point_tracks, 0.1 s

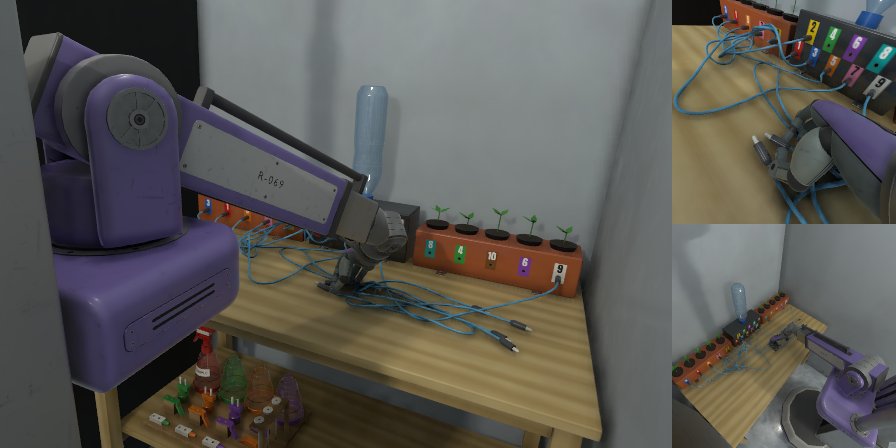R -7 148 1037, -48 84 24, 1 -27 96, 0, tips 19 33 104, 19 58 104, 6 36 87, -9 31 78, -18 32 70. Base. Camera 444, 5 -95 -30
0: (357.4, 243.7, 1.008)
1: (331.8, 288.7, 1.027)
2: (332.0, 285.2, 1.046)
3: (0.019, 0.033, 0.104)
4: (0.019, 0.058, 0.104)
5: (0.006, 0.036, 0.087)
6: (-0.009, 0.031, 0.078)
7: (-0.018, 0.032, 0.070)
base: (0.000, 0.000, 0.000)

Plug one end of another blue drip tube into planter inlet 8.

0: (357.3, 245.0, 1.009)
1: (331.6, 289.9, 1.028)
2: (331.7, 286.4, 1.047)
3: (0.019, 0.047, 0.097)
4: (0.021, 0.046, 0.096)
5: (0.006, 0.035, 0.084)
6: (-0.009, 0.030, 0.075)
7: (-0.017, 0.031, 0.068)
